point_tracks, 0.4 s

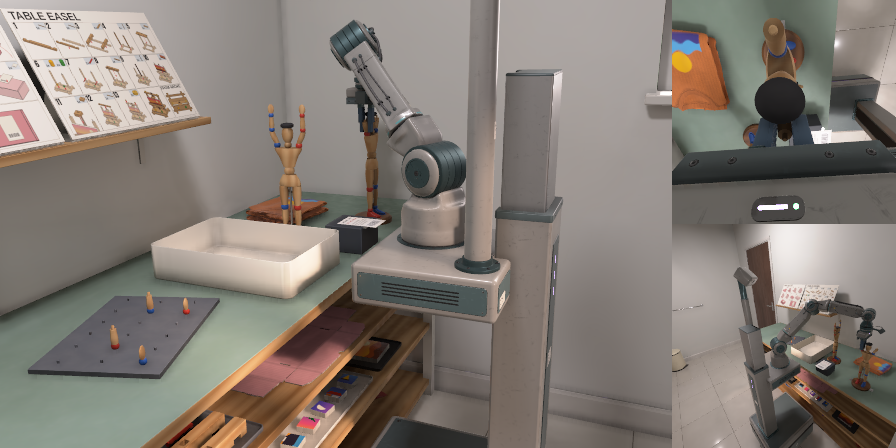R 93 -291 1978, 3 96 28, 90 9 -42, 15. Base. Camera 564, -3 -96 -27
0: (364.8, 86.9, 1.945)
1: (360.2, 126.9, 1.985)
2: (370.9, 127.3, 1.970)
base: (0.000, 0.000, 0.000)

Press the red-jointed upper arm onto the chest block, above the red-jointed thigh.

0: (364.9, 86.9, 1.946)
1: (362.5, 126.9, 1.984)
2: (368.7, 127.1, 1.975)
base: (0.000, 0.000, -0.001)
